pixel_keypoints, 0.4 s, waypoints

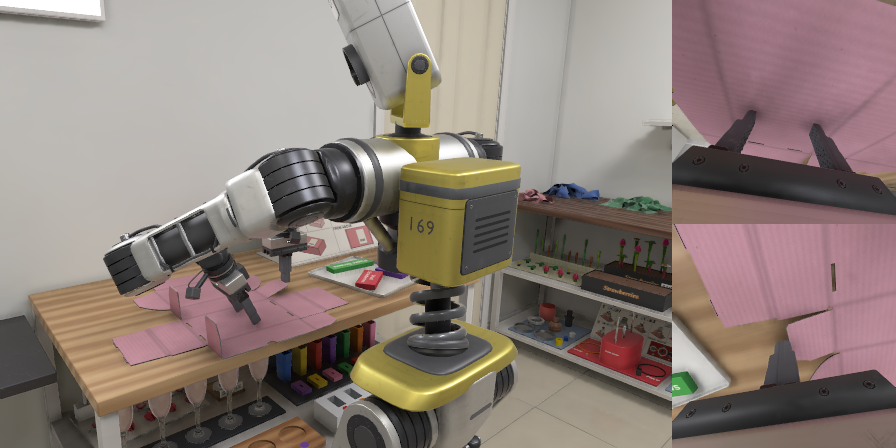R -136 144 1377, -1 97 24, -80 14 -58, 0. L -209 205 1195, 35 81 47, -59 -20 78, 75. Base. Camera 505, 1 -97 -24

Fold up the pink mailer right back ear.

R438499483442563483436565483 L388580503400628505421650500 B500500500
